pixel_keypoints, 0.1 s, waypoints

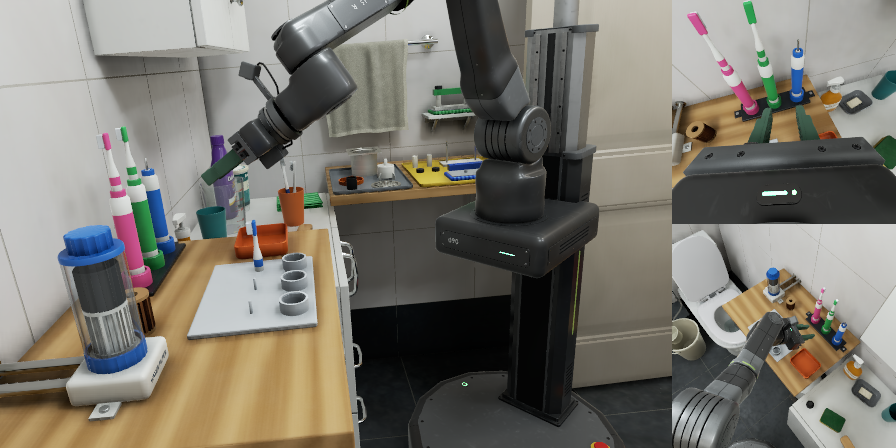R -190 -81 784, -78 53 33, 17 -32 93, 34. Camera 313, -7 -95 -32

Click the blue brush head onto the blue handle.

R467373483403446476412434478
